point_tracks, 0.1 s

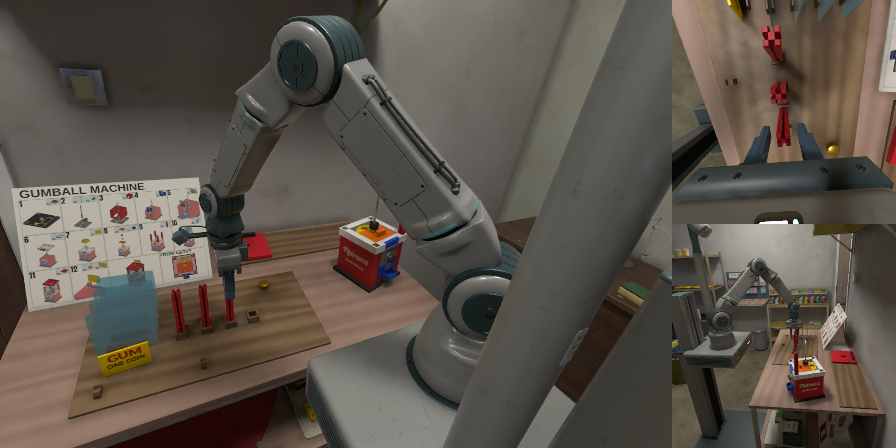R -249 149 757, -9 89 45, -41 -45 80, 37. Base. Camera 615, 9 -89 -45
0: (224.4, 242.6, 0.703)
1: (229.4, 294.8, 0.734)
2: (225.9, 279.9, 0.780)
base: (0.000, 0.000, 0.000)

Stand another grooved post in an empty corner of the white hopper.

0: (224.4, 242.4, 0.703)
1: (228.1, 289.6, 0.749)
2: (226.8, 284.4, 0.765)
